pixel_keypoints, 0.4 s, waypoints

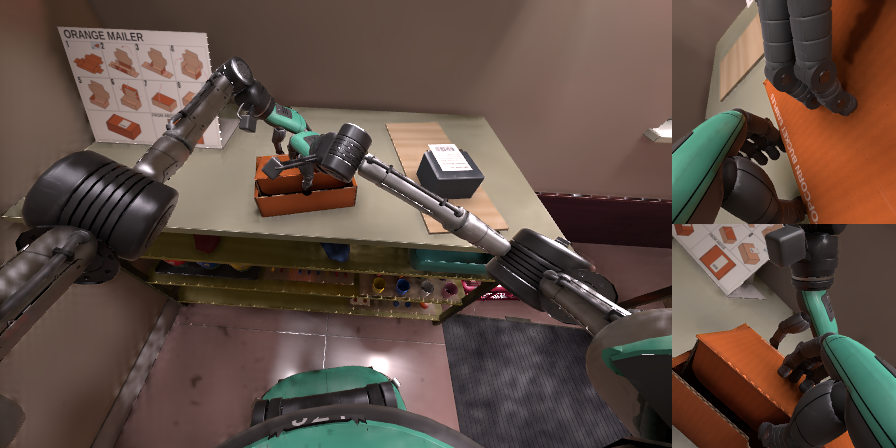R -82 -122 520, -22 35 91, -38 -89 25, 52, tips 16 12 124, 21 78 125, 4 80 125, -13 75 122, -28 75 109. L -115 -198 622, -9 46 88, -97 15 -18, 50, tips 15 -14 124, 21 -79 126, 4 -79 126, -13 -80 122, -27 -82 110. Base. Head -7 44. Camera 439, 2 -61 -79

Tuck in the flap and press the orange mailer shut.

R467367511469442500461413505t499504499i501500500m500499500r500503500l500505500 L454335501447394502469392499t500500500i501501499m500500500r500500500l501499500 B500500500
